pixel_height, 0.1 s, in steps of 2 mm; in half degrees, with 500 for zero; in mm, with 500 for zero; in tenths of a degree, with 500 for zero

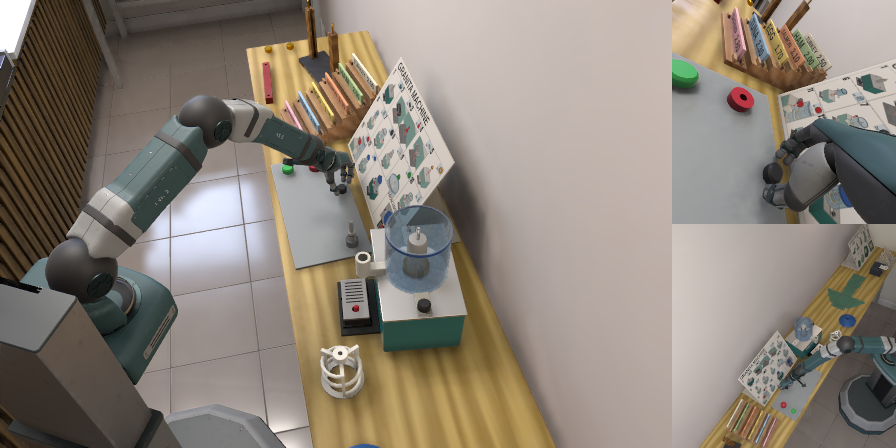R -49 1119 1168, 11 99 -6, 49 0 87, 38, tips 15 20 124, 24 73 125, 7 73 125. Base. Camera 1954, -4 74 67, 100 6 0

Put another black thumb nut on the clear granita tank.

R341186413500500500501t500500500 B500500500
